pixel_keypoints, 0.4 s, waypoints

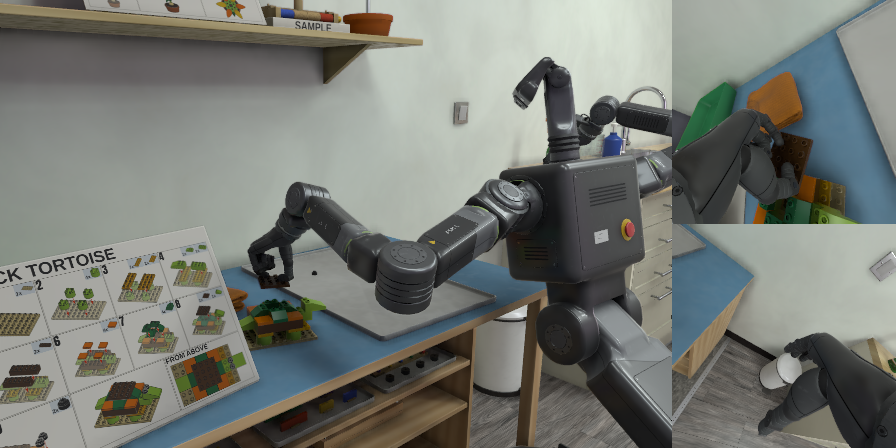R 677 -145 1703, 0 97 23, -58 -19 79, 96, tips 15 -12 123, 21 106 124, 4 106 125, -13 107 122, -28 104 102. L -140 127 1256, 0 97 24, 86 12 -49, 16, tips 17 -25 107, 18 -67 108, 6 -44 63, -10 -43 56, -22 -42 51. Base. Camera 1254, 0 -97 -23

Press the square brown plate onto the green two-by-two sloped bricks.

R727366500 L436523447442606452433604444t501491497i502510496m500500500r500500500l500500500 B500500500
